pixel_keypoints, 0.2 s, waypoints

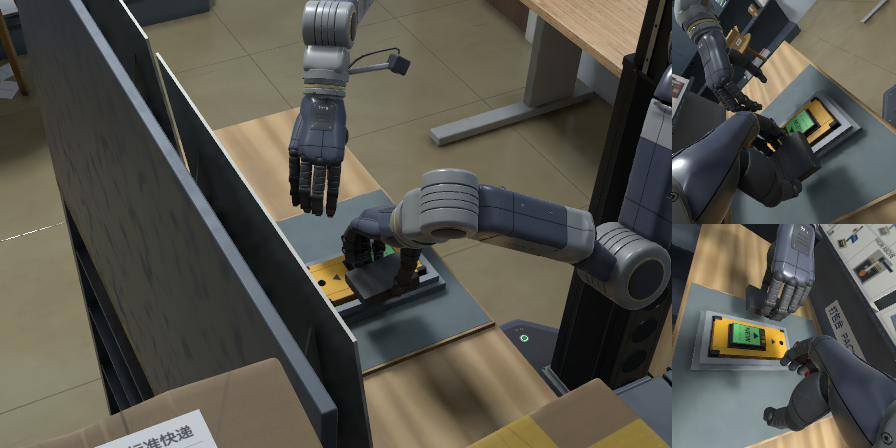R -10 -48 1425, -2 75 66, -10 65 -75, 62, tips 15 9 124, 21 85 126, 4 86 125, -12 86 121, -28 88 109. L 68 64 1320, -12 77 63, 43 61 -66, 51, tips 14 -14 124, 21 -80 126, 4 -80 125, -12 -76 121, -28 -75 109. Base. Camera 1020, 1 -75 -66

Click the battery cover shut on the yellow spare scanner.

R481332510488406510472459510t500500500i500500500m500500501r500500500l500500500 L559433529554556531535517523t502460488i499523495m500515496r500503500l500500500 B500500500
